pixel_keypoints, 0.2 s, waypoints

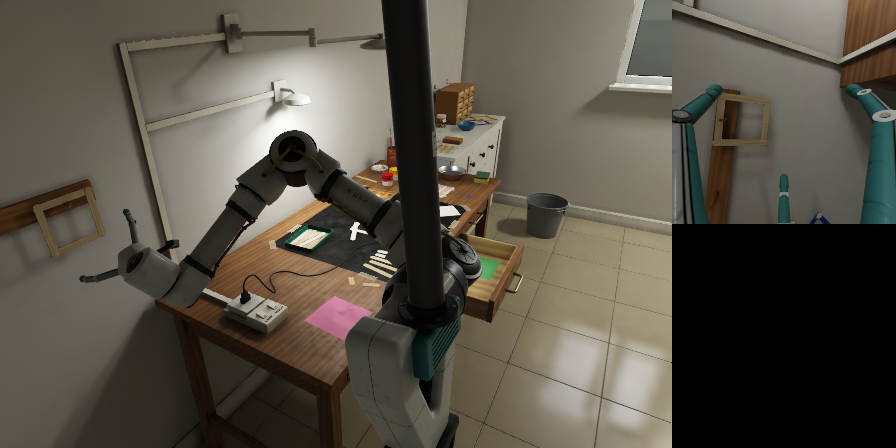R -519 75 1076, -56 -6 82, -3 100 5, 175, tips 0 -105 195, 90 52 195, -91 52 195. Base. Camera 1612, -4 -89 -45

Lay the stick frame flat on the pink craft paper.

R296544512276472486284587513i500500500m500500500 B500500500
